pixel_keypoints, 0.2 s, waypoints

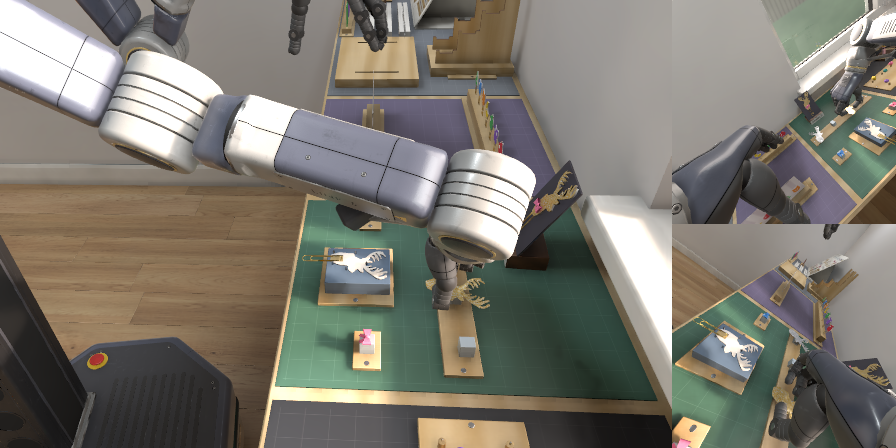R 122 70 627, 4 76 64, 17 -64 75, 15, tips 17 25 106, 17 68 108, 6 43 74, -10 40 66, -21 39 59. L -2 -245 732, 12 87 49, -95 -5 32, 96, tips 15 12 123, 21 -106 124, 4 -106 125, -13 -107 122, -28 -104 102. Camera 475, -3 -78 -63

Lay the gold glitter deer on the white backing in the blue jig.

R612477509602611511603582505t500500500i500501499m500500499r500500498l500500500 L486111500
